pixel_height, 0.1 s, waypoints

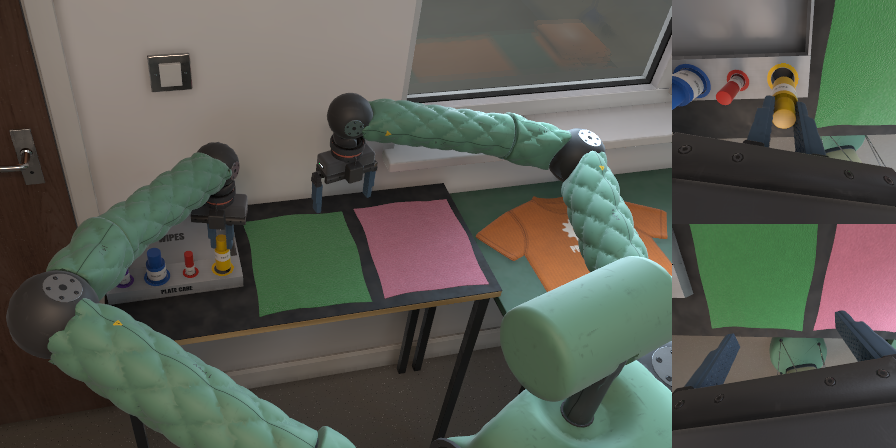R 78 972 1124, 0 100 0, 88 0 48, 110. L -174 1066 1071, 1 100 -1, 100 -1 -1, 22. Base. Camera 1188, 5 68 73, 100 -7 0

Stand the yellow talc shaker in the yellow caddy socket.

R342197217500500500500 L220241117501500501490 B500500500
